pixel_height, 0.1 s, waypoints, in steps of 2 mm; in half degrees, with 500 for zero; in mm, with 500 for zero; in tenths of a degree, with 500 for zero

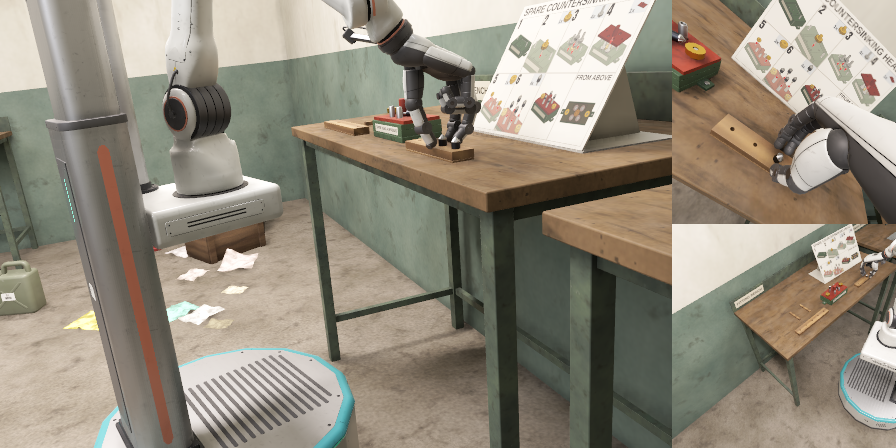R 182 157 1069, 5 100 1, 94 -5 34, 27, tips 21 44 177, 34 91 178, 8 92 179, -14 58 93, -30 55 85. Base. Camera 1058, -3 28 96, 99 11 0

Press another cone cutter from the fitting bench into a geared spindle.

R441135449501499501493t500505500i500495500m501500499r500500499l500501499 B500500500
